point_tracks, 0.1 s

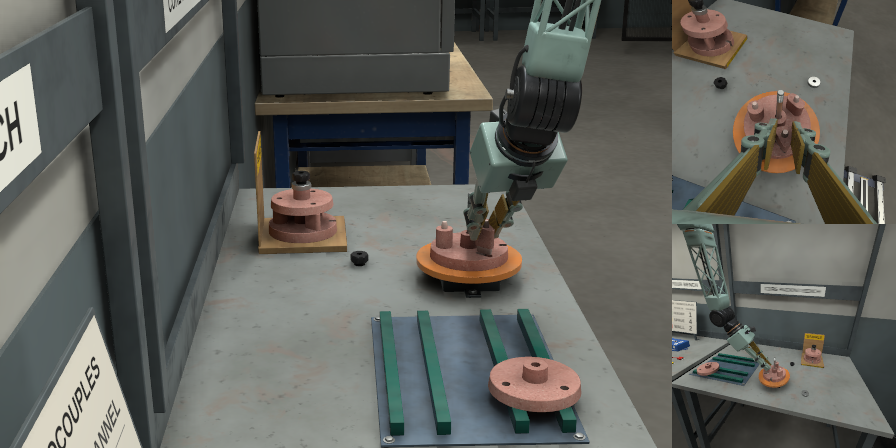R 252 1 1622, -11 52 85, 98 -8 17, 23. Base. Camera 683, -2 -94 -35
0: (502.6, 184.5, 1.520)
1: (472.1, 224.4, 1.618)
2: (496.6, 222.5, 1.625)
base: (0.000, 0.000, 0.000)

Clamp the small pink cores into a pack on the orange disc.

0: (501.9, 186.8, 1.521)
1: (474.0, 226.4, 1.621)
2: (493.4, 224.8, 1.626)
